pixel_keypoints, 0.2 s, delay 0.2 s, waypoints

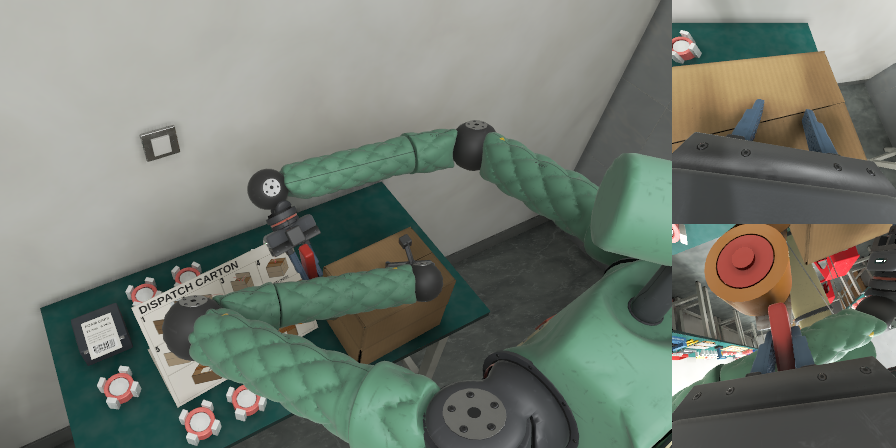R -53 110 1220, 45 89 10, 85 -46 27, 22. L 167 106 1438, -12 -10 99, 99 -6 11, 55. Base. Camera 1375, 5 -65 -75

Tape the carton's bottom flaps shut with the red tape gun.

R455503510476579512483572507 L575574502577559502549562502 B500500500
